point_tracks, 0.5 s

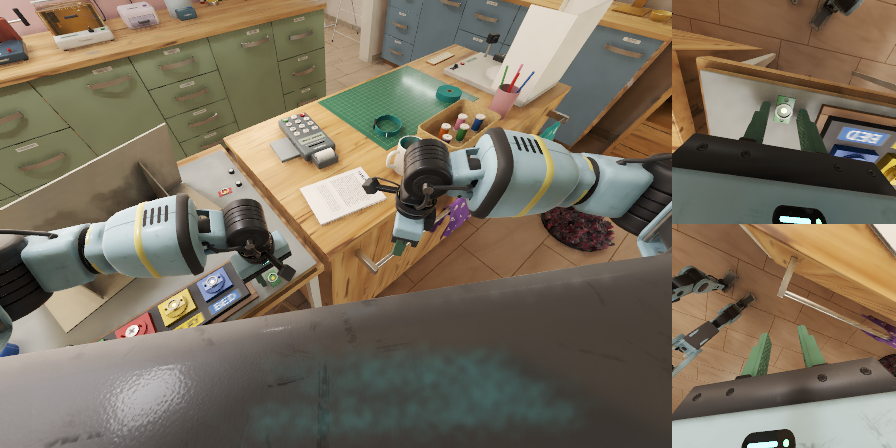R 139 39 560, 0 59 81, 27 -78 57, 38. L -153 123 607, 1 58 81, -80 49 -34, 38. Base. Head -9 54. Camera 599, 0 -59 -81
0: (411.4, 205.5, 0.463)
1: (396.2, 251.8, 0.543)
2: (399.7, 230.2, 0.576)
10: (258.0, 249.6, 0.510)
11: (259.9, 281.5, 0.597)
12: (281.4, 267.9, 0.617)
base: (0.000, 0.000, 0.000)
head: (-0.157, 0.944)

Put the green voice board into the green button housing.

0: (411.4, 205.5, 0.463)
1: (396.2, 251.8, 0.543)
2: (399.6, 230.2, 0.576)
10: (258.5, 250.7, 0.513)
11: (264.3, 279.6, 0.604)
12: (277.9, 271.0, 0.617)
